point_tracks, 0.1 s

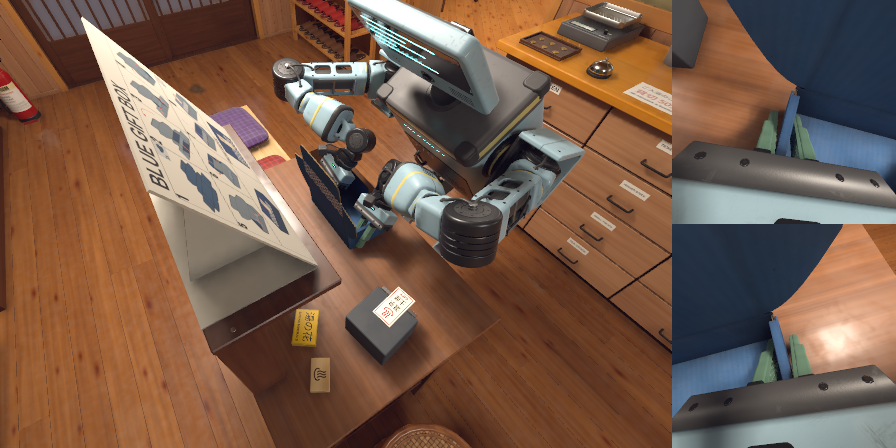R -54 -98 1035, -60 65 46, -45 -75 48, 18. L 59 46 924, -48 81 34, -59 -58 56, 17. Base. Camera 784, -1 -61 -79
0: (341.1, 163.0, 0.980)
1: (320.2, 195.8, 1.026)
2: (315.0, 187.2, 1.044)
10: (379.1, 203.7, 0.883)
11: (352.3, 235.6, 0.934)
12: (360.7, 243.9, 0.913)
base: (0.000, 0.000, 0.000)

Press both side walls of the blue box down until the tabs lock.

0: (341.4, 167.8, 0.991)
1: (320.0, 199.3, 1.039)
2: (315.4, 191.3, 1.055)
10: (377.8, 207.5, 0.898)
11: (351.8, 239.3, 0.948)
12: (359.6, 246.8, 0.928)
